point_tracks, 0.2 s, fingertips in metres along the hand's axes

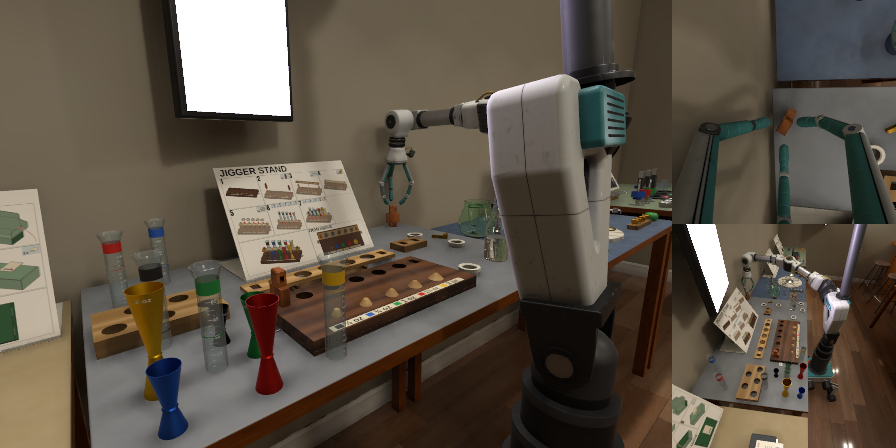R 218 -89 1351, 0 94 35, 9 35 -93, 46, tips 0 -30 199, 25 15 199, -25 15 199. Base. Camera 308, -3 -98 -21
0: (394.2, 168.2, 1.308)
1: (390.2, 197.1, 1.381)
2: (394.4, 202.0, 1.320)
3 thumb: (0.000, -0.030, 0.199)
4 index: (0.025, 0.015, 0.199)
5 middle: (-0.025, 0.015, 0.199)
base: (0.000, 0.000, 0.000)

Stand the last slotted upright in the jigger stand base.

0: (394.1, 175.9, 1.310)
1: (390.1, 204.3, 1.383)
2: (394.3, 209.6, 1.322)
4 index: (0.025, 0.014, 0.200)
